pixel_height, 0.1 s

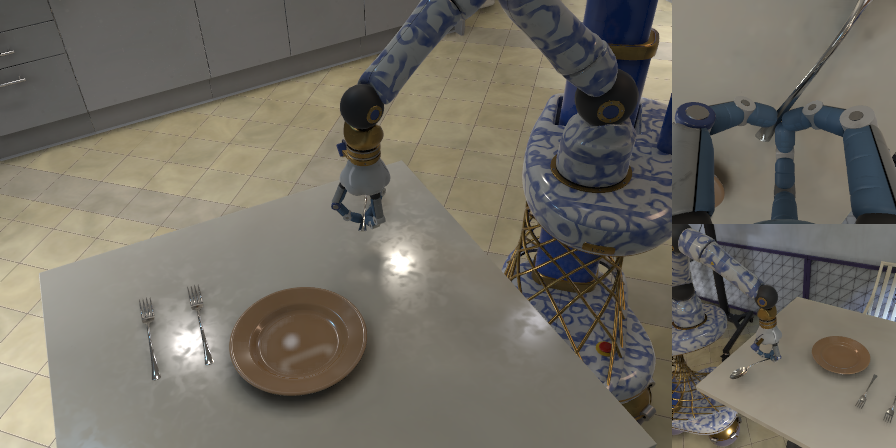R -1 828 976, -1 100 -1, 100 1 -7, 4, tips 0 -15 132, 6 4 132, -7 5 132. Camera 879, -5 65 76, 100 7 0

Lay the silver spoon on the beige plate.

R365215067500500500496t500504498i496497497m505496497
